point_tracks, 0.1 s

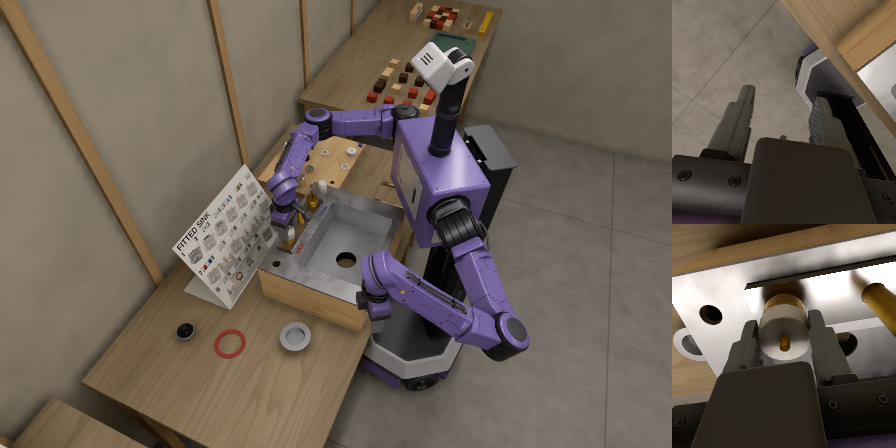R -155 25 1417, 0 65 76, 40 -69 60, 43. L 94 237 1111, 0 65 76, -20 -74 64, 51. Base. Camera 1323, 0 -65 -76
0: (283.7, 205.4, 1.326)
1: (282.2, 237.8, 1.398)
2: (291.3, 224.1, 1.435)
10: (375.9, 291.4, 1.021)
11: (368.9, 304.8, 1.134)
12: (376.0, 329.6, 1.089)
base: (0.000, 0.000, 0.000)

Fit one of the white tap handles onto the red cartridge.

0: (283.7, 205.9, 1.327)
1: (281.1, 240.0, 1.395)
2: (292.3, 223.0, 1.441)
10: (375.7, 291.3, 1.021)
11: (368.8, 304.7, 1.134)
12: (375.9, 329.5, 1.089)
